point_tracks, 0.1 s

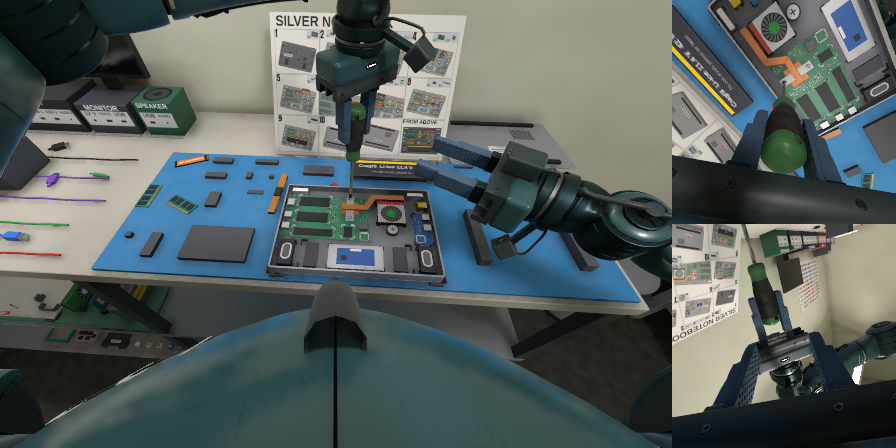R 131 -89 364, -83 -44 35, -56 64 -52, 50. L 30 -154 445, 0 61 79, -79 49 -38, 33. Base. Head 0 52. Camera 440, 0 -62 -78
0: (529.8, 192.4, 0.322)
1: (442.7, 143.2, 0.382)
2: (422.7, 170.5, 0.346)
10: (358.7, 46.6, 0.349)
11: (340.6, 134.9, 0.435)
12: (365.3, 123.3, 0.455)
base: (0.000, 0.000, 0.000)
head: (-0.002, 0.899)

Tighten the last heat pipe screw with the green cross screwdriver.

0: (529.3, 192.4, 0.323)
1: (442.5, 143.2, 0.383)
2: (422.5, 170.5, 0.346)
10: (358.2, 49.9, 0.353)
11: (345.8, 134.4, 0.442)
12: (360.8, 127.5, 0.454)
